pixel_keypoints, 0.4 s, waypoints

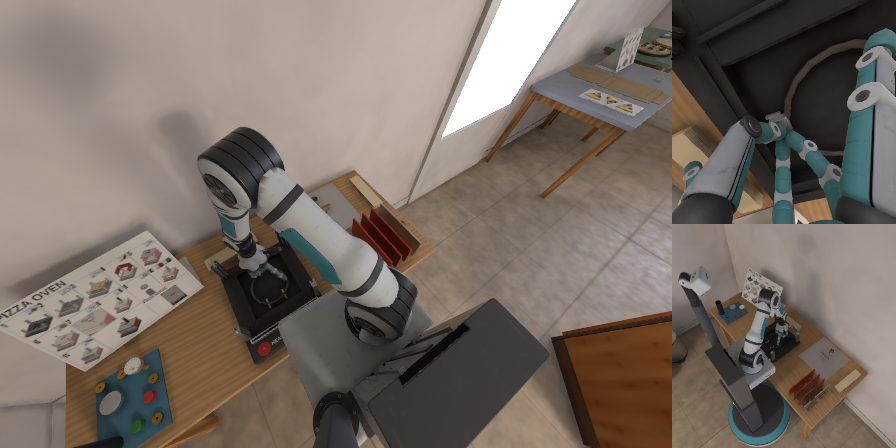R -307 179 908, 0 56 83, -66 62 -42, 3, tips 0 -10 143, 112 -36 130, 7 7 143, -7 7 143, -111 -36 131. Base. Camera 906, 0 -56 -83

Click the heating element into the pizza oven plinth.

R414543491430554502417571482t500479506i502500498m508520506r491519506l498499498 B500500500
